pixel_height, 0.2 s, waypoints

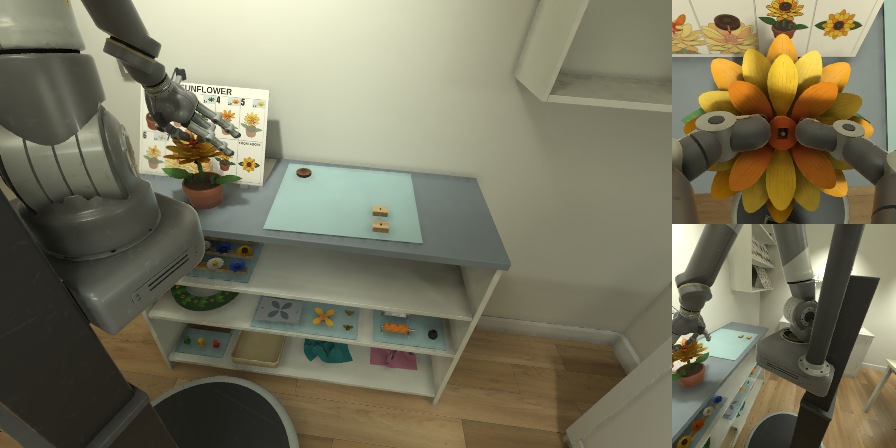R -362 411 870, 12 89 44, 98 -4 -18, 18, tips 0 -22 158, 30 107 170, 0 19 160, -30 106 170. Base. Camera 608, 3 62 79, 100 -5 0

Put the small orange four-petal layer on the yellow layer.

R195141190500500500485t500503499i500500500m500496498r500500500 B500500500
